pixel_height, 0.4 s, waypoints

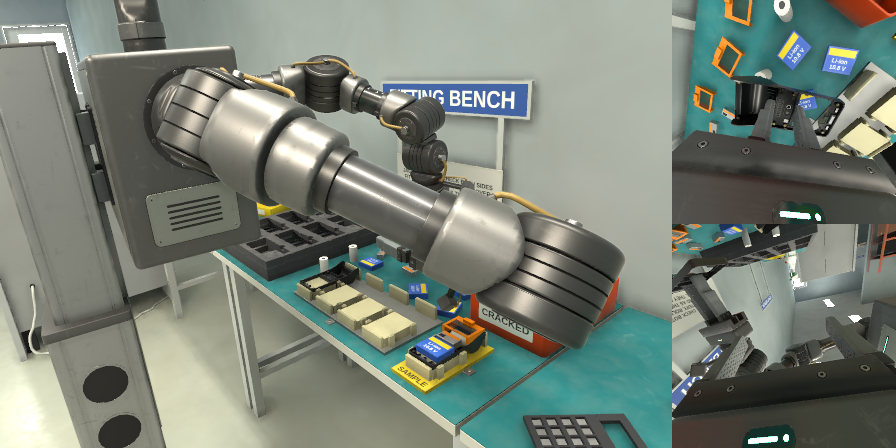R 112 339 848, -49 0 87, -87 0 -49, 110. L 192 423 1013, 10 99 13, -61 17 -78, 26. Base. Camera 553, -3 34 94, 100 8 0

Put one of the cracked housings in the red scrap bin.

R407234214 L432239131500500500490 B511500483
